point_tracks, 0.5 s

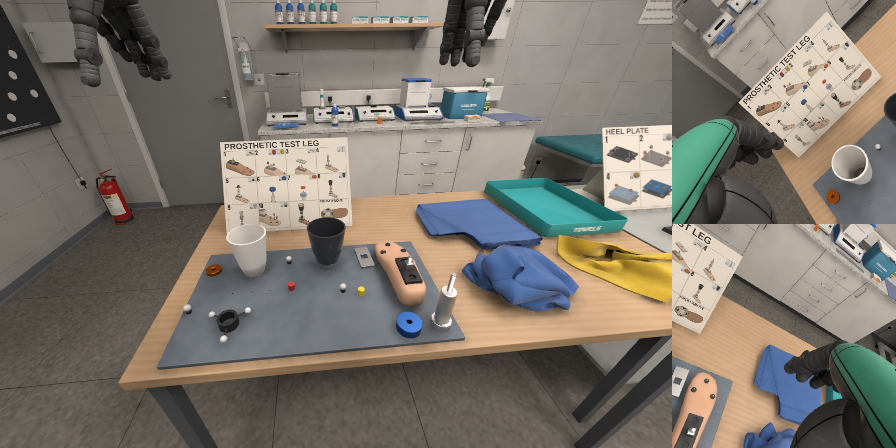R 165 -225 362, 2 85 52, 11 -52 85, 96, tips 15 -12 123, 21 106 124, 4 106 125, -13 107 122, -28 104 102. L -261 -193 344, 2 85 52, -11 52 -85, 96, tips 15 12 123, 21 -106 124, 4 -106 125, -13 -107 122, -28 -104 102. Base. Head 6 23. Camera 1295, -2 -85 -52
0: (482.4, -73.2, 0.299)
1: (472.4, 54.1, 0.313)
2: (447.7, 54.9, 0.411)
3: (0.015, -0.012, 0.123)
4: (0.021, 0.106, 0.124)
5: (0.004, 0.106, 0.125)
6: (-0.013, 0.107, 0.122)
7: (-0.028, 0.104, 0.102)
10: (81.1, -61.4, 0.281)
11: (89.4, 73.6, 0.294)
12: (159.4, 69.2, 0.393)
13: (0.015, 0.012, 0.123)
14: (0.021, -0.106, 0.124)
15: (0.004, -0.106, 0.125)
16: (-0.013, -0.107, 0.122)
17: (-0.028, -0.104, 0.102)
base: (0.000, 0.000, 0.000)
head: (0.109, 0.401)

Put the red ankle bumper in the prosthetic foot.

0: (482.2, -74.9, 0.298)
1: (472.0, 52.8, 0.312)
2: (447.4, 53.8, 0.410)
10: (80.3, -62.9, 0.280)
11: (88.8, 72.5, 0.294)
12: (159.0, 68.2, 0.392)
base: (0.030, -0.037, 0.032)
